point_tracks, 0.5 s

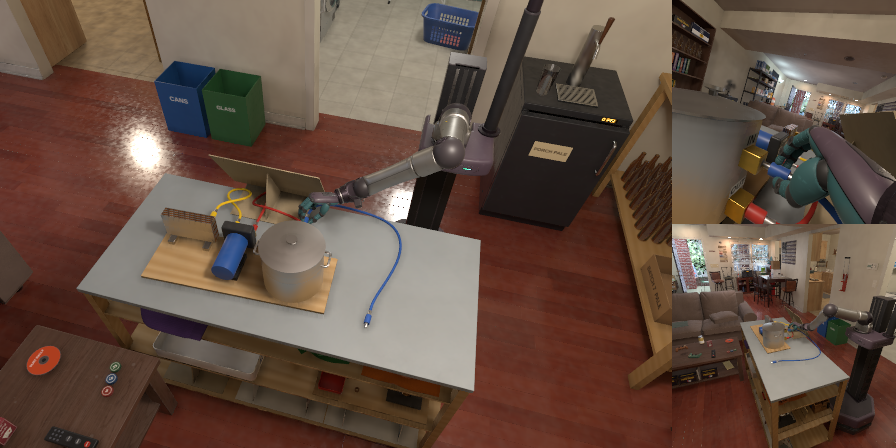R -107 -15 1594, -58 78 25, -79 -45 -43, 14, tips 14 31 124, 23 60 124, 6 60 125, -10 43 56, -22 42 51. Base. Camera 1325, 4 -66 -75
0: (324.4, 192.3, 1.564)
1: (309.2, 220.9, 1.601)
2: (301.5, 216.6, 1.587)
3: (0.014, 0.031, 0.124)
4: (0.023, 0.060, 0.124)
5: (0.006, 0.060, 0.125)
6: (-0.010, 0.043, 0.056)
7: (-0.022, 0.042, 0.051)
base: (0.000, 0.000, 0.000)

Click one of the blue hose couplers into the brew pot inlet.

0: (324.0, 194.0, 1.559)
1: (307.2, 221.8, 1.593)
2: (302.7, 219.3, 1.585)
3: (0.018, 0.060, 0.112)
4: (0.021, 0.047, 0.120)
5: (0.005, 0.046, 0.117)
7: (-0.021, 0.041, 0.051)
